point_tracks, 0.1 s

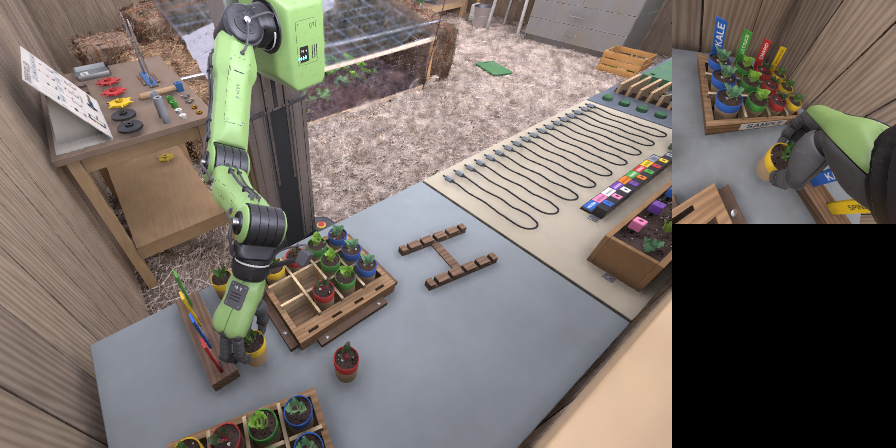R -152 213 616, 2 72 69, -44 63 -64, 40, tips 15 19 124, 24 74 125, 7 74 125, -10 40 60. Base. Camera 1485, -2 -72 -69
0: (236.7, 303.9, 0.533)
1: (260.7, 327.1, 0.635)
2: (240.8, 355.2, 0.597)
3: (0.015, 0.019, 0.124)
4: (0.024, 0.074, 0.125)
5: (0.007, 0.074, 0.125)
6: (-0.010, 0.040, 0.060)
base: (0.000, 0.000, 0.000)

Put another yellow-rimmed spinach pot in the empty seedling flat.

0: (241.4, 288.2, 0.524)
1: (262.6, 317.4, 0.622)
2: (247.7, 338.3, 0.593)
3: (0.016, 0.027, 0.123)
4: (0.024, 0.071, 0.125)
5: (0.006, 0.070, 0.124)
6: (-0.010, 0.041, 0.058)
